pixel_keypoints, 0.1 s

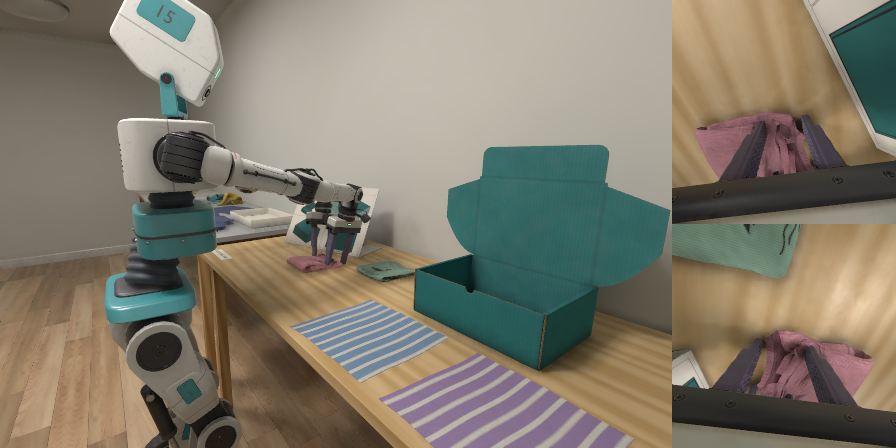R -1 136 1267, -22 94 25, -77 -1 -64, 66. L -55 121 1348, -3 100 -4, 89 5 46, 53. Base. Camera 405, 0 -98 -20

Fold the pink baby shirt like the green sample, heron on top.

R506510500508553503489556498 L486500500 B500500500
